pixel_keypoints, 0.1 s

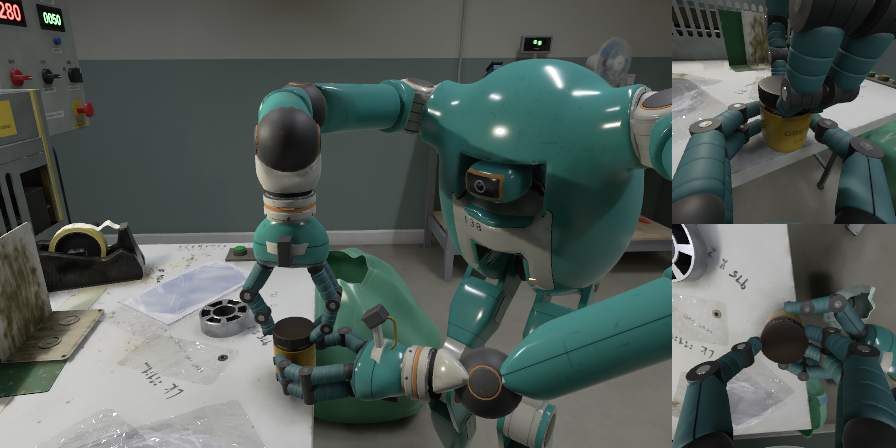R -54 129 569, 0 94 33, 100 3 -8, 44, tips 0 -32 145, 12 29 146, -12 29 147. L -49 171 579, -91 0 42, 40 -31 86, 45, tips 0 33 145, 12 -29 147, -12 -29 147. Camera 381, -1 -94 -33

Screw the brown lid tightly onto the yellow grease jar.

R454519501438648500476652501t500516495i500487498m500487497 L549712502469679490452712511t500473491i500522494m500523492
